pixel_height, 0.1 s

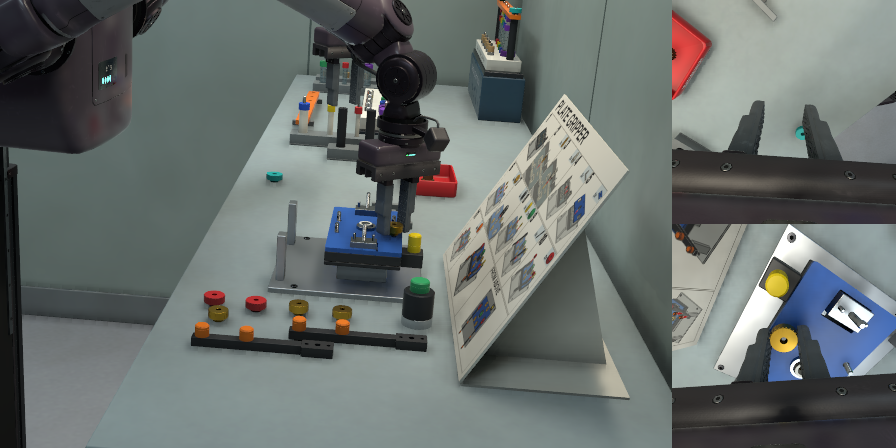R 109 441 1342, 0 100 0, -84 0 -54, 24. L 35 343 1728, 0 100 0, -83 0 -56, 36. Base. Camera 525, 2 32 95, 100 -6 0

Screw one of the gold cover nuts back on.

R392223084500512500477 L343097182 B500500500
